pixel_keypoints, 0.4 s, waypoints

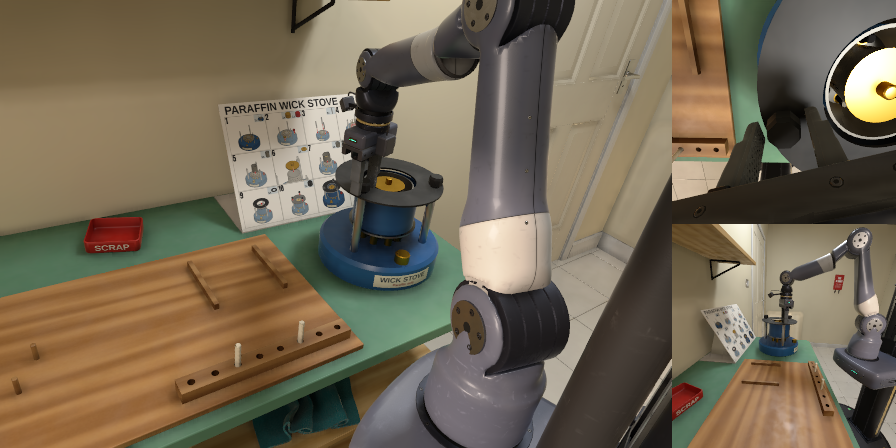R 55 -78 981, -10 85 51, 63 -35 70, 40. Base. Camera 650, 10 -85 -51

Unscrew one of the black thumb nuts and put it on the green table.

R535353501511438521541442482
